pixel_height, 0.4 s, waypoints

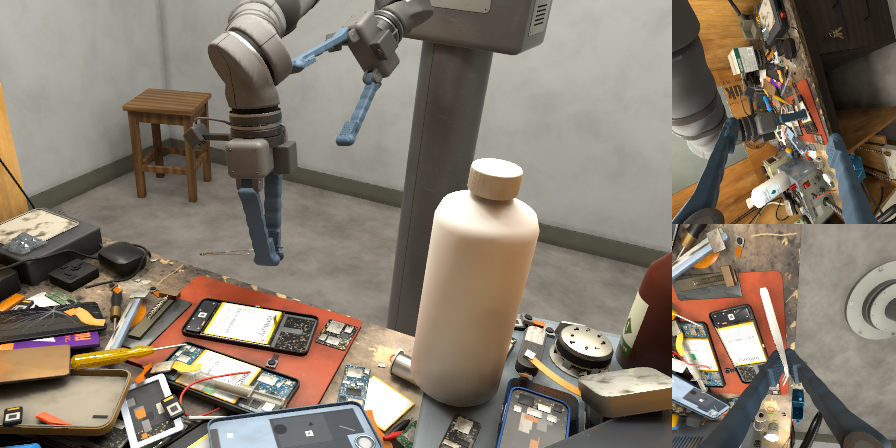R -67 386 637, 10 99 -12, 25 10 96, 0. L -7 229 814, -51 50 -70, 58 80 15, 124. Camera 455, 3 47 88, 100 -6 0

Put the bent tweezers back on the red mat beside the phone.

R267263057500499500500 L321103227500500500501
